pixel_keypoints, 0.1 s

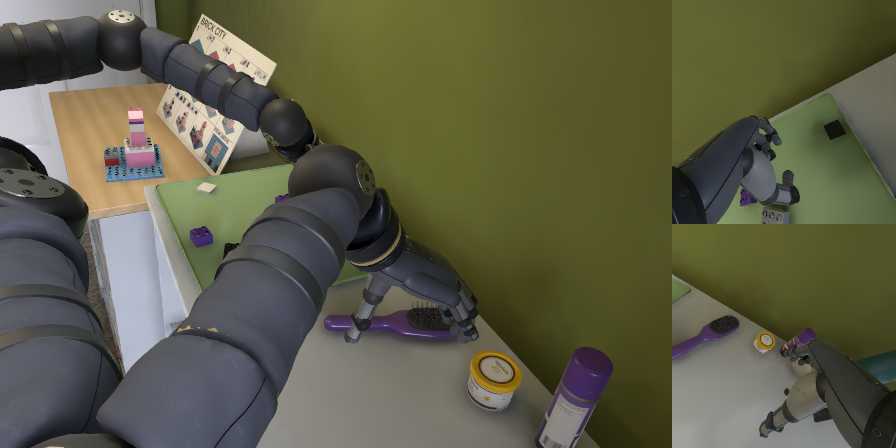R 76 112 637, -8 82 56, 96 -9 27, 96, tips 15 -12 123, 21 106 124, 4 106 125, -13 107 122, -28 104 102. L -9 -19 1048, -9 82 56, -78 29 -56, 26, tips 16 -19 106, 16 -75 107, 6 -43 74, -10 -40 66, -21 -39 59. Base. Camera 1492, 9 -83 -56

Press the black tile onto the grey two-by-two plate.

R585520499518662499614640500 L524415483505509484529498484t499500500i500500500m500500500r500500500l500500500 B500500500
